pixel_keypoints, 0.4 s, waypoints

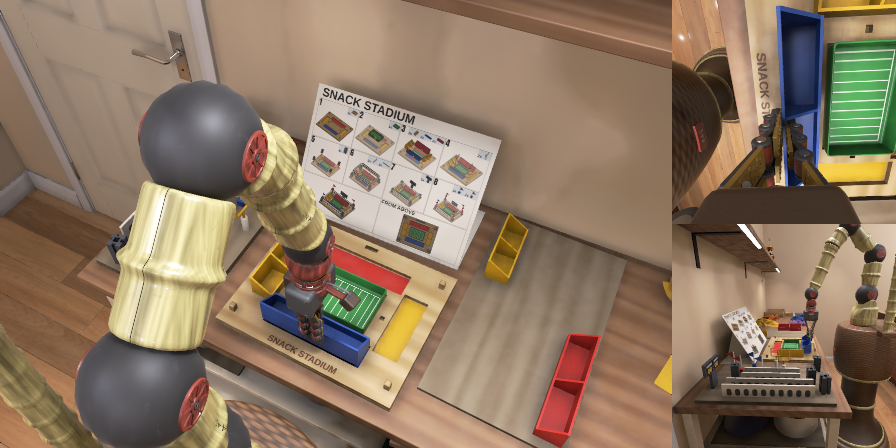R -41 203 1146, 1 65 76, 49 -67 56, 3. Base. Camera 1085, -1 -65 -76

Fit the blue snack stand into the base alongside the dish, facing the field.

R476607505476664506481653503 B500500500
